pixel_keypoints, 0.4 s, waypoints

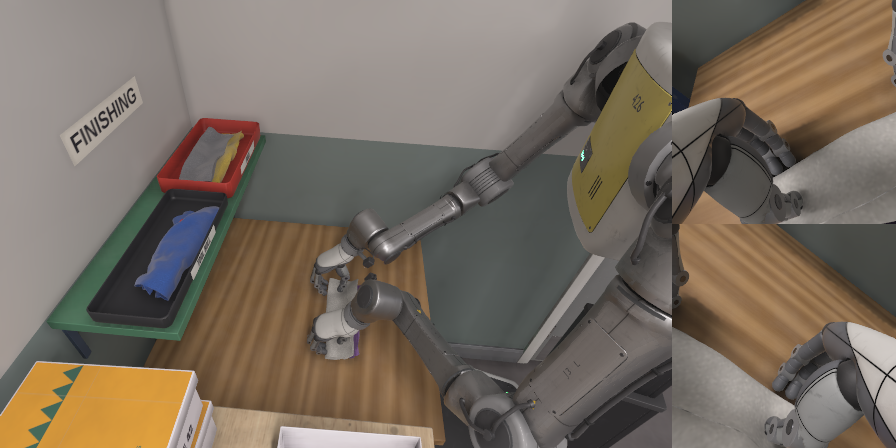R -11 185 1095, 7 79 61, -100 6 4, 28, tips 15 29 133, 25 73 135, 6 74 135, -12 70 132. L -10 295 973, 5 68 73, 100 -7 0, 27, tips 15 -31 133, 25 -73 135, 6 -74 135, -11 -70 131. Base. Camera 885, 4 -75 -66

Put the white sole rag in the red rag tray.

R492549501503594500490595500t501505501i500493500m500496500r500497500 L493637502504672501489674502t500498501i500506500m500506500r500504500 B500500500
